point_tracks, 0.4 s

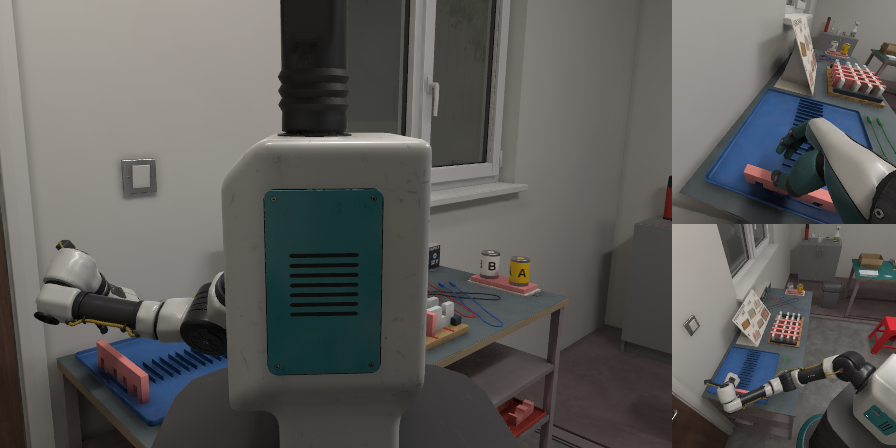R -481 221 1192, -32 79 52, 76 -11 64, 23, tips 15 28 124, 23 66 126, 6 66 125, -10 40 67, -21 39 59. Base. Camera 568, 1 -98 -19
0: (119.7, 284.3, 1.130)
1: (102.6, 327.5, 1.178)
2: (122.9, 322.9, 1.206)
3: (0.015, 0.028, 0.124)
4: (0.023, 0.066, 0.126)
5: (0.006, 0.066, 0.125)
6: (-0.010, 0.040, 0.067)
7: (-0.021, 0.039, 0.059)
base: (0.000, 0.000, 0.000)

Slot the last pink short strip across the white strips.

0: (118.0, 296.0, 1.127)
1: (101.0, 338.8, 1.174)
2: (121.5, 333.9, 1.202)
base: (0.000, 0.000, 0.001)
